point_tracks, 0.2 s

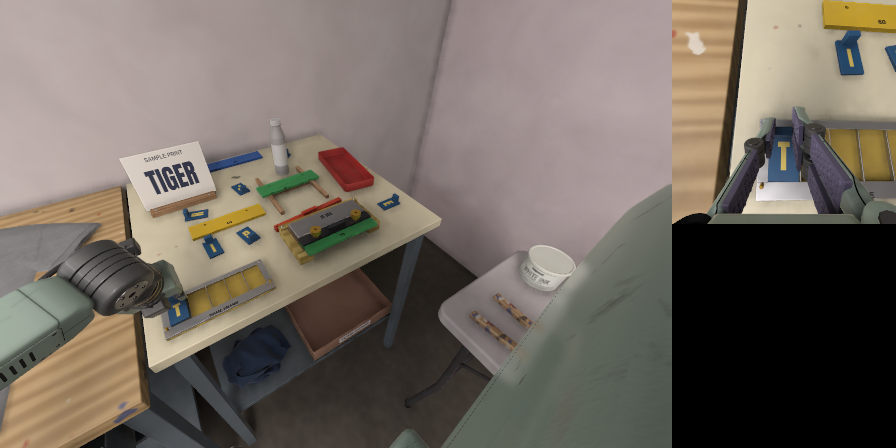R -338 140 558, -26 31 92, 84 -40 37, 19. Camera 516, 0 -75 -66
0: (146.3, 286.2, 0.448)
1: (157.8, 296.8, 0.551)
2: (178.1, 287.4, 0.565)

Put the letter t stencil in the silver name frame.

0: (151.9, 288.1, 0.451)
1: (155.0, 299.0, 0.549)
2: (182.7, 287.1, 0.570)
